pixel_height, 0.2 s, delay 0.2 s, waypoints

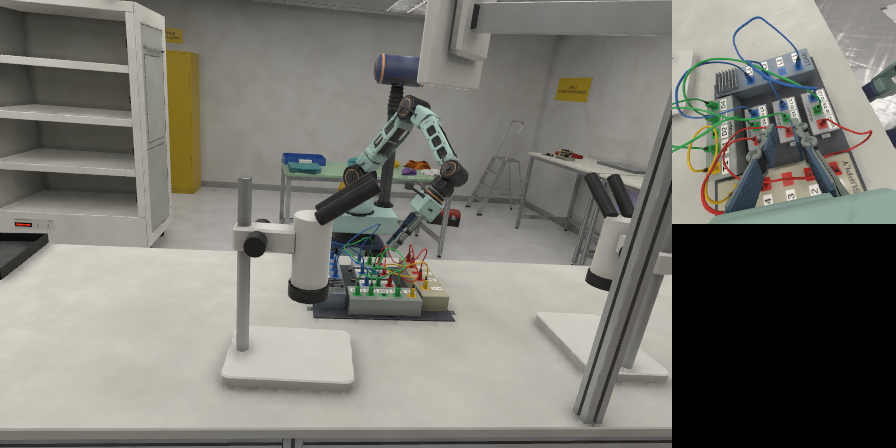R 221 457 1272, -56 82 -5, -8 0 100, 26. Base. Camera 606, 2 31 95, 100 -8 0

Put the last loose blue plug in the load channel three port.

R385253108 B500500500
